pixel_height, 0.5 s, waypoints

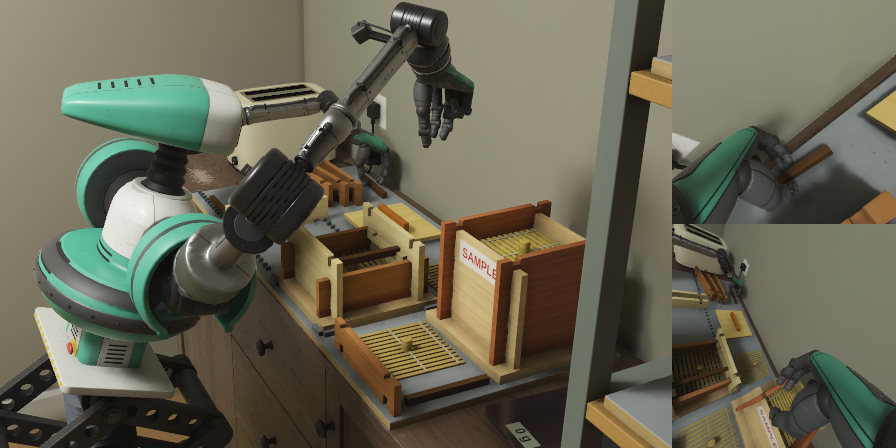R 152 463 1373, -1 100 0, 49 0 87, 31, tips 15 24 124, 24 70 125, 6 69 125, -10 40 66, -21 39 59. L 87 806 2051, -1 100 0, -93 -1 -38, 24, tips 15 -27 124, 24 -66 125, 6 -66 125, -10 -40 66, -22 -39 59. Base. Camera 842, 0 41 91, 100 0 0

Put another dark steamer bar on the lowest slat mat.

R432133379500500500501t500500500i500500500m500501500r500500499l500500500 L372181030500500500492t500495500i500504500m500505500r500501499l501499500 B500500500
